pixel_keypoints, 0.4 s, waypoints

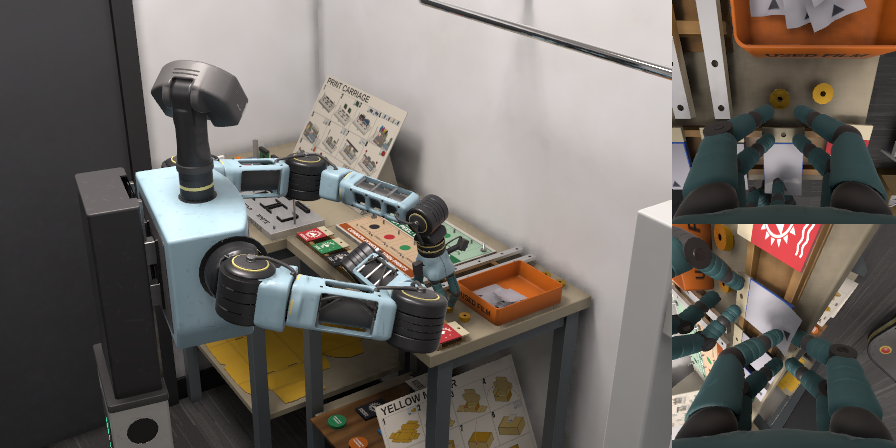R 125 193 1881, 33 52 79, -46 82 -35, 4, tips 18 -8 131, 19 12 131, -19 9 131, -19 -9 131. L 222 168 1908, 17 84 51, 51 37 -78, 19, tips 19 18 131, 19 -18 131, -19 -18 131, -19 18 131. Base. Camera 1018, -2 -90 -44

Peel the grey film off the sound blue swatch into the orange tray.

R541592498560626497557636498t500508500i500493500m500492500r500507500 L595549501605622503597612500t500500500i500500500m500501501r500501501 B500500500
